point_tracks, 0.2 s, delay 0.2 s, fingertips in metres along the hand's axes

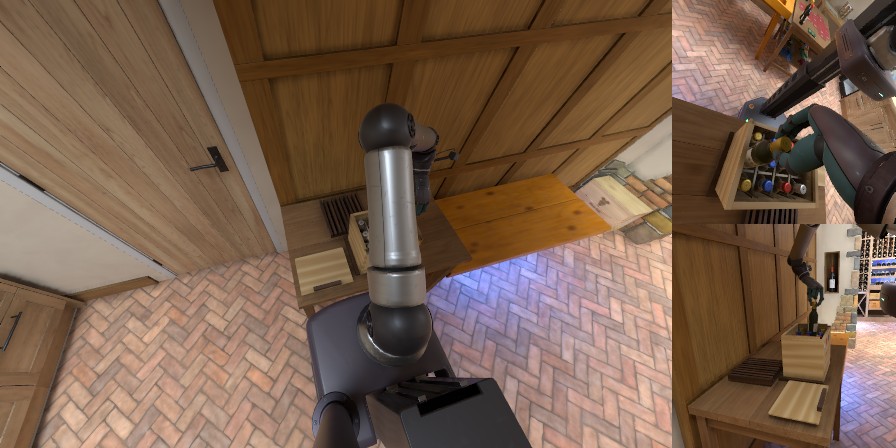R 287 -60 837, -2 49 87, 1 87 -49, 15, tips 15 31 124, 24 61 125, 6 61 125, -10 43 56, -22 41 51. Base. Camera 992, 0 -55 -84
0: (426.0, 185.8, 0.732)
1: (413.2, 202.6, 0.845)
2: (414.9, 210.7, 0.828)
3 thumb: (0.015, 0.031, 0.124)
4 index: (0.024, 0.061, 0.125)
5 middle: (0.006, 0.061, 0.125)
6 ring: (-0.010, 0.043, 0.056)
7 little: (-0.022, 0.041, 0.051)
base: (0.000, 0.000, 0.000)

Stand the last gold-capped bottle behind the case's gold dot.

0: (415.6, 194.7, 0.804)
1: (406.0, 212.4, 0.910)
2: (406.9, 216.6, 0.899)
3 thumb: (0.018, 0.059, 0.112)
4 index: (0.021, 0.044, 0.119)
5 middle: (0.005, 0.048, 0.119)
6 ring: (-0.010, 0.043, 0.055)
